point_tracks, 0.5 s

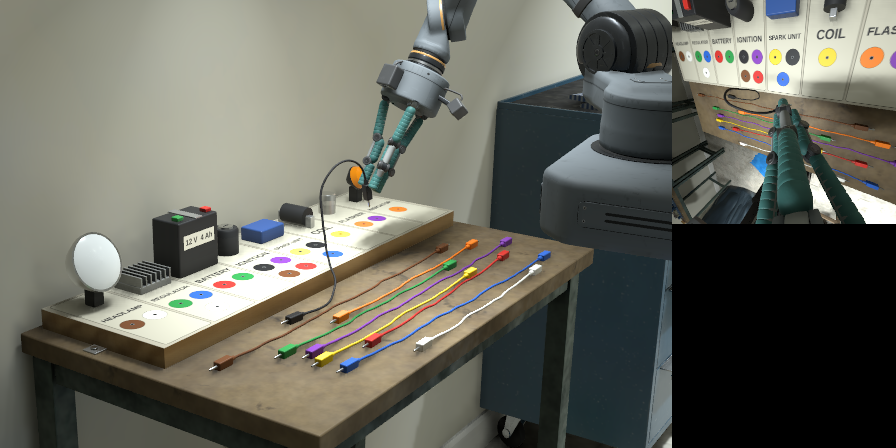R 61 -69 1730, -41 91 -5, -20 -4 98, 14. Base. Camera 585, 1 -96 -29
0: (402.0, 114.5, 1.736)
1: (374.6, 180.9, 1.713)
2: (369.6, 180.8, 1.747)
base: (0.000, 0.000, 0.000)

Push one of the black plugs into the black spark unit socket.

0: (360.3, 136.3, 1.782)
1: (322.7, 193.8, 1.752)
2: (320.3, 194.9, 1.771)
